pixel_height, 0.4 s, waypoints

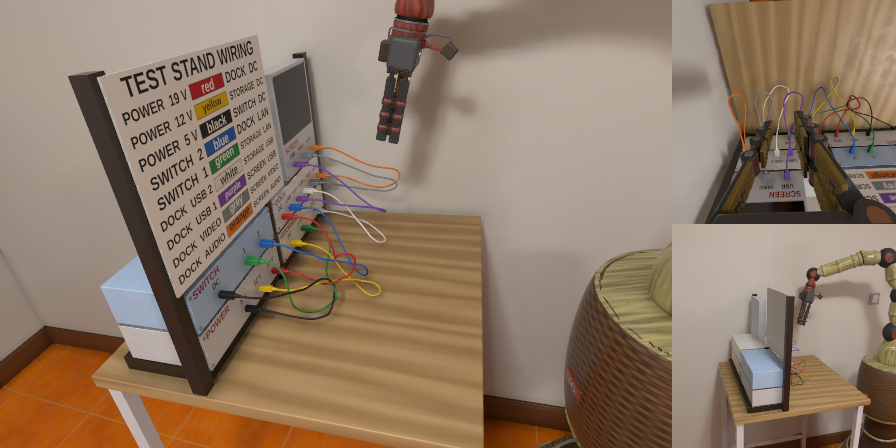R 85 257 851, -22 97 6, -28 -1 -96, 30. Base. Camera 549, -5 48 88, 99 10 0

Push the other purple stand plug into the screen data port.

done
